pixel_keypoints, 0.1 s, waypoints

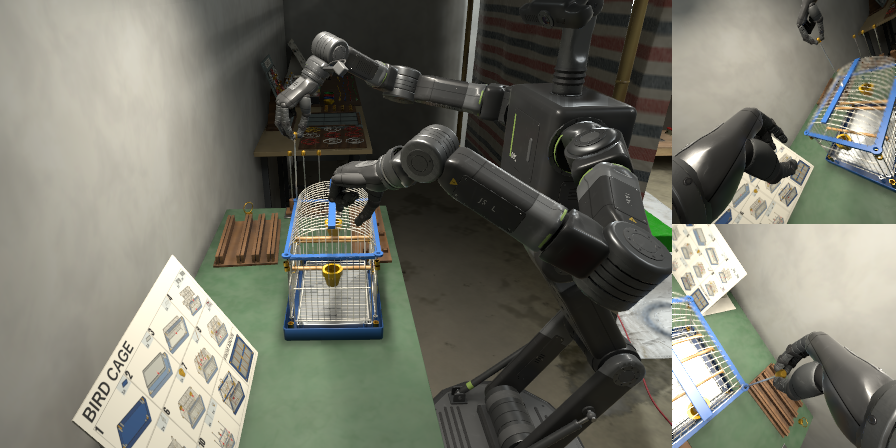R -105 -230 1238, -1 87 49, -91 20 -37, 7, tips 15 35 125, 24 56 125, 6 58 126, -10 43 56, -22 41 51. L 25 -22 893, -24 75 61, 73 56 -39, 17, tips 15 -24 125, 15 -69 125, 7 -43 74, -10 -40 66, -21 -39 59. Base. Camera 752, -2 -90 -44

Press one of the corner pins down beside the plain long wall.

R458296504462366502455367504t500513496i499495498m500491496r500499501l501500500 L531400501521490500504471502t500500500i500500500m500500500r500500500l500499499 B500500500
